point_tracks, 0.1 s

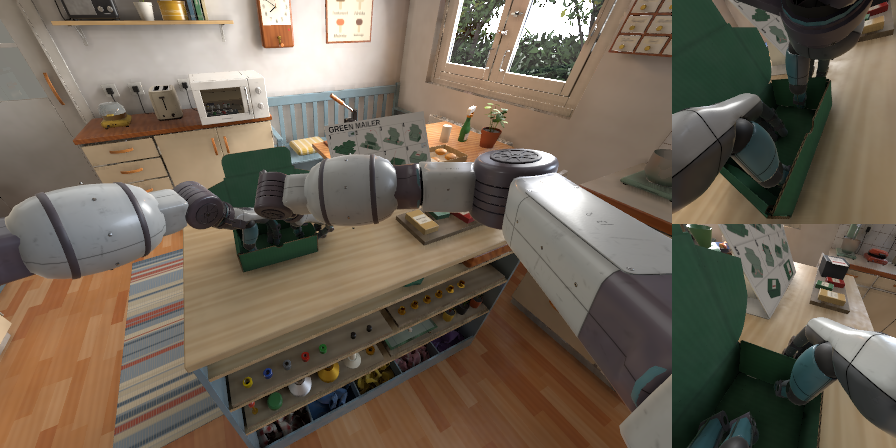R -85 27 806, -23 56 80, 91 -18 38, 24, tips 21 37 152, 30 80 154, 6 82 153. L -202 69 770, 14 79 59, -37 60 -71, 59, tips 21 -19 153, 30 -98 155, 6 -99 154. Base. Head -19 38. Camera 550, 0 -79 -61
0: (313.6, 207.9, 0.710)
1: (300.1, 233.1, 0.797)
2: (313.9, 230.4, 0.814)
3: (0.021, 0.037, 0.152)
4: (0.030, 0.080, 0.154)
5: (0.006, 0.082, 0.153)
10: (251.8, 213.1, 0.699)
11: (257.3, 256.2, 0.742)
12: (272.6, 238.2, 0.798)
13: (0.021, -0.019, 0.153)
14: (0.030, -0.098, 0.155)
15: (0.006, -0.099, 0.154)
base: (0.000, 0.000, 0.000)
head: (-0.331, 0.661)

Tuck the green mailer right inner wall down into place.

0: (314.9, 206.5, 0.712)
1: (305.2, 231.1, 0.804)
2: (311.4, 229.9, 0.812)
3: (0.025, 0.070, 0.140)
4: (0.029, 0.060, 0.147)
5: (0.006, 0.073, 0.150)
10: (252.0, 218.9, 0.708)
11: (258.1, 261.2, 0.752)
12: (273.5, 242.0, 0.809)
13: (0.023, -0.016, 0.154)
14: (0.029, -0.098, 0.154)
15: (0.006, -0.099, 0.155)
head: (-0.330, 0.661)
